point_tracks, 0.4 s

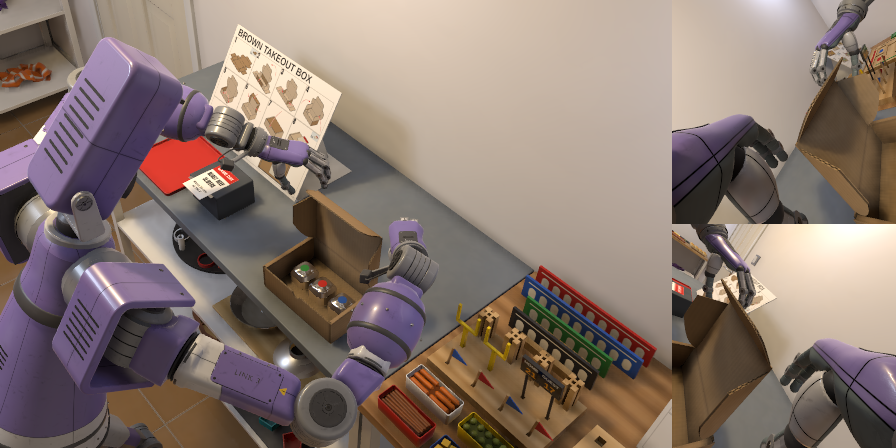R 126 60 1497, 4 39 92, 1 -92 39, 63, tips 15 8 125, 21 85 125, 4 85 125, -13 86 121. L -63 -84 1643, 38 66 65, -92 20 33, 63, tips 15 -8 124, 21 -86 125, 4 -86 125, -13 -86 122. Base. Camera 1272, 1 -72 -69
0: (399.8, 230.2, 1.387)
1: (398.3, 272.7, 1.481)
2: (397.3, 234.1, 1.513)
3: (0.015, 0.008, 0.125)
4: (0.021, 0.085, 0.125)
5: (0.004, 0.085, 0.125)
6: (-0.013, 0.086, 0.121)
10: (283.2, 145.1, 1.565)
11: (289.2, 188.7, 1.657)
12: (323.6, 180.5, 1.630)
13: (0.015, -0.008, 0.124)
14: (0.021, -0.086, 0.125)
15: (0.004, -0.086, 0.125)
16: (-0.013, -0.086, 0.122)
base: (0.000, 0.000, 0.000)

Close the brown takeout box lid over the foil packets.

0: (375.6, 224.5, 1.410)
1: (375.4, 266.8, 1.504)
2: (373.4, 228.7, 1.536)
10: (291.9, 162.9, 1.537)
11: (297.4, 206.3, 1.629)
12: (332.6, 198.5, 1.601)
14: (0.022, -0.086, 0.125)
